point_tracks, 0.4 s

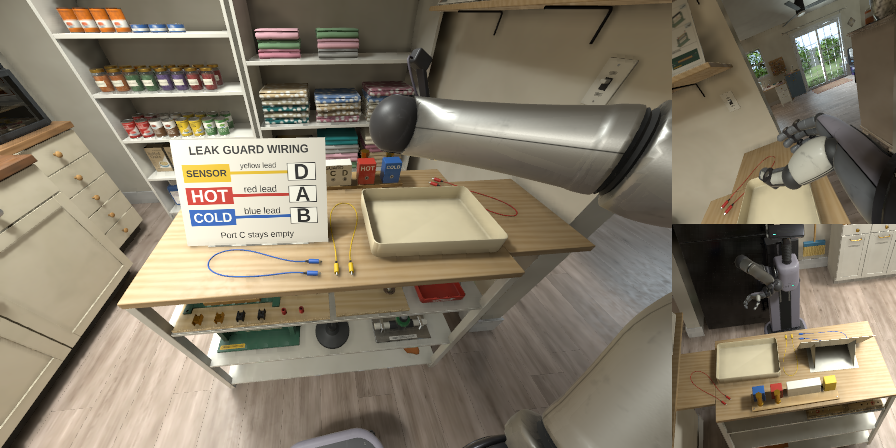R 236 -171 404, 39 -34 86, 91 27 -31, 42, tips 13 12 105, 18 66 106, 3 67 105, -10 67 102. Base. Head -10 43. Camera 1357, 0 -74 -68
0: (476.1, 125.6, 0.301)
1: (447.8, 125.6, 0.414)
2: (485.3, 130.5, 0.395)
3: (0.013, 0.012, 0.105)
4: (0.018, 0.066, 0.106)
5: (0.003, 0.067, 0.105)
6: (-0.010, 0.067, 0.102)
base: (0.000, 0.000, 0.000)
head: (-0.176, 0.742)

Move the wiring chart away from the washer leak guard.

0: (435.2, 172.4, 0.360)
1: (414.8, 171.7, 0.477)
2: (430.6, 173.4, 0.471)
3: (0.015, 0.035, 0.099)
4: (0.018, 0.051, 0.102)
5: (0.003, 0.057, 0.103)
6: (-0.010, 0.065, 0.102)
